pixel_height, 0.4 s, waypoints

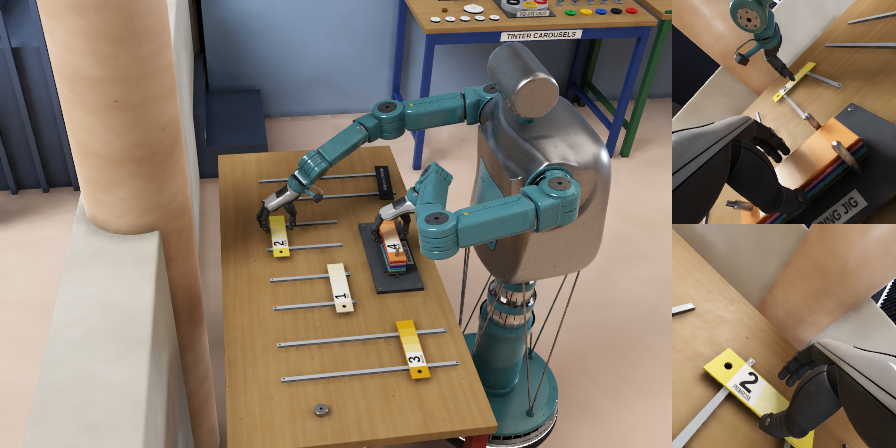R -134 1292 1655, 0 100 0, -99 0 -15, 51, tips 15 14 124, 21 80 125, 4 80 126. L 185 1258 1582, 0 100 0, 99 0 16, 51, tips 15 -14 125, 21 -80 126, 4 -80 126. Base. Camera 1333, 2 61 79, 100 -2 0

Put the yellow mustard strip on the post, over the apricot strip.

R278226041500500500501t500500500i500500500m500500500 L392228119500501500499t500500500i500500500m500500500 B500500500
